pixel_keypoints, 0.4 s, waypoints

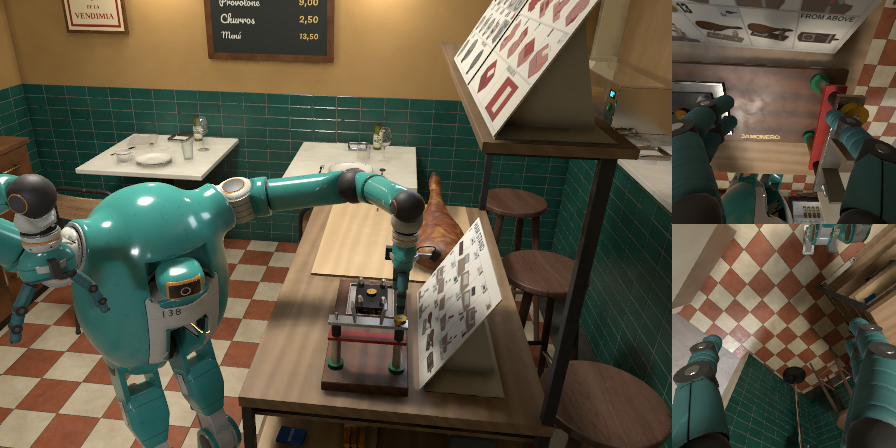R -492 168 980, -1 91 42, 72 -28 63, 126, tips 0 -75 146, 12 74 147, -12 74 147. L 152 174 1295, -2 91 42, -11 41 -90, 94, tips 0 53 146, 12 -58 146, -12 -58 146. Base. Camera 1767, 1 -91 -42

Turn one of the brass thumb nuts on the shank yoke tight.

R212551499181664499266617499i500500500m500500500 L574552477570642474569599482t500509499i500500500m500500500 B500500500
